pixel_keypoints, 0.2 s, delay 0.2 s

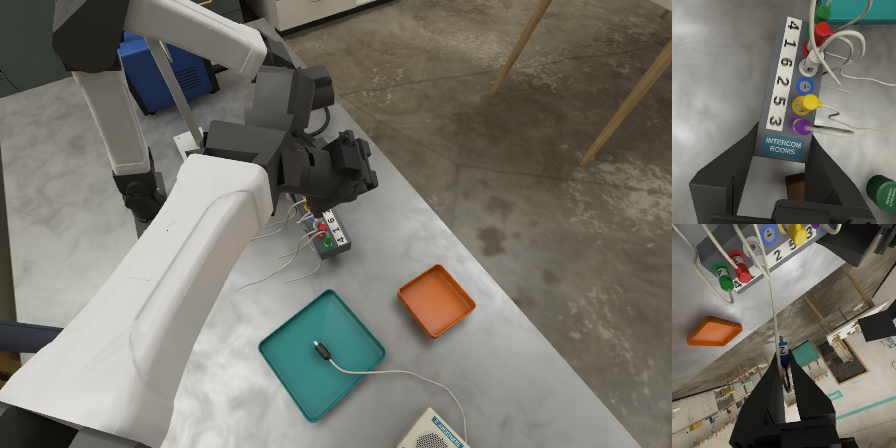R 18 -45 534, 68 3 74, -21 -95 23, 13. L -53 -61 689, 18 82 54, -91 34 -22, 60. Camera 606, -1 -53 -85

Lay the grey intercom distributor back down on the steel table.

R505458425547493464548471457 L467380531465472529497455523
